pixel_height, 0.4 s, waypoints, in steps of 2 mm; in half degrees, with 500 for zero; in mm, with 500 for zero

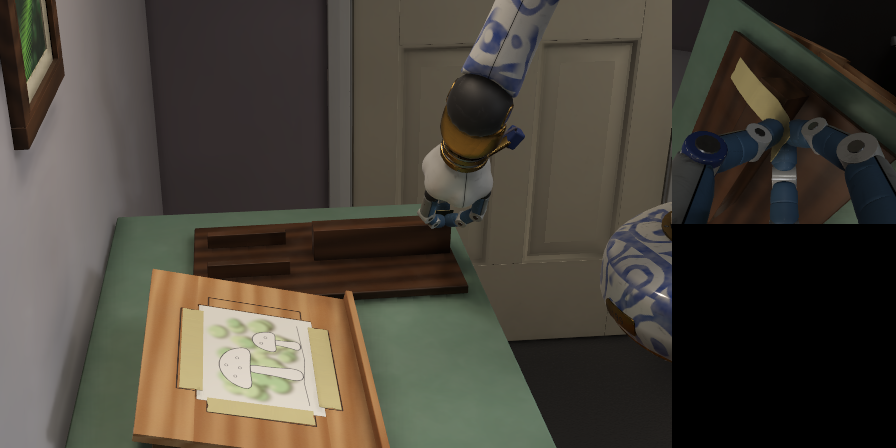R 142 588 1253, -7 82 57, 9 57 -82, 0, tips 0 -9 147, 7 4 146, -6 4 148. Camera 1472, 0 43 90, 100 1 0

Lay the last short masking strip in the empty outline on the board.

R439164476496505506500t500505498i494496497m509495495
